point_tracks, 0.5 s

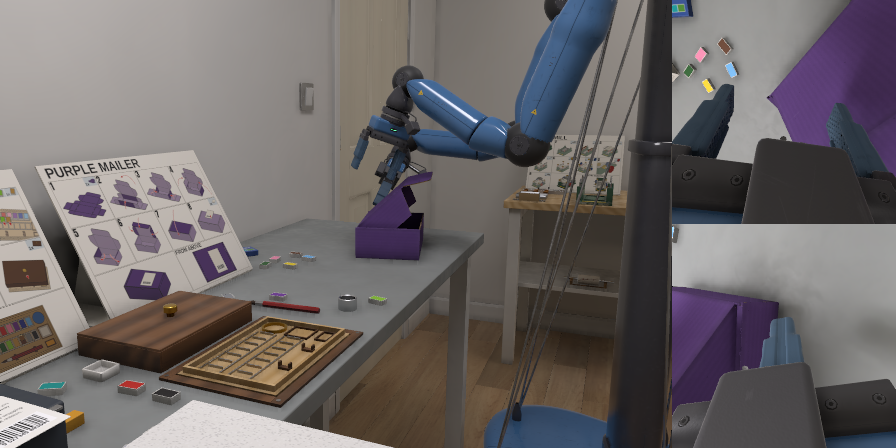R 123 -63 1764, -42 85 -32, -13 30 95, 0. L 93 -136 1507, -35 90 25, 90 24 37, 90. Base. Camera 361, 0 -98 -19
0: (393.9, 167.0, 1.803)
1: (378.4, 199.9, 1.755)
2: (377.1, 202.2, 1.774)
10: (390.9, 121.9, 1.477)
11: (392.1, 174.0, 1.527)
12: (353.1, 161.7, 1.487)
base: (0.000, 0.000, 0.000)

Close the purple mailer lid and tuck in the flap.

0: (362.8, 166.7, 1.779)
1: (355.7, 197.9, 1.707)
2: (356.3, 202.1, 1.724)
10: (417.7, 89.6, 1.475)
11: (408.2, 141.9, 1.530)
12: (373.1, 122.2, 1.485)
